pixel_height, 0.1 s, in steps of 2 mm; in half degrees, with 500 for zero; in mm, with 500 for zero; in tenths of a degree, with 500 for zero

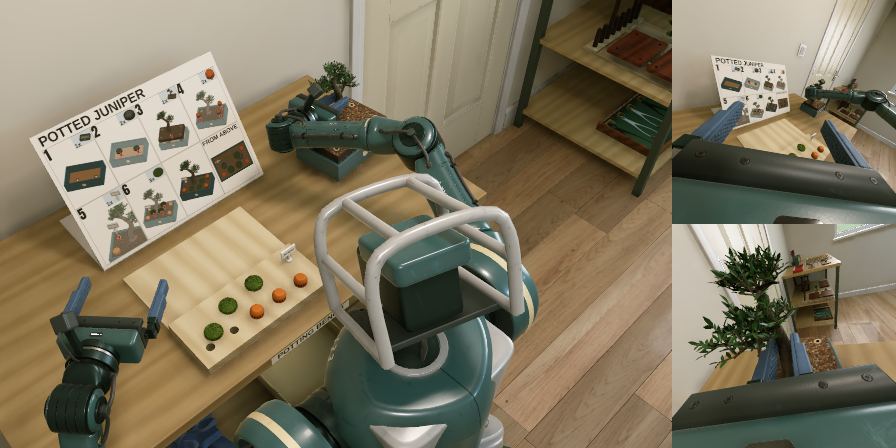R 2 993 1286, 56 20 80, 82 2 -58, 19. L -324 850 646, 8 7 99, 100 -4 -7, 110. Base. Camera 1957, 0 74 67, 100 0 0

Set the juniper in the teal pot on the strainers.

R338103477500500500495 L122287553 B500500500
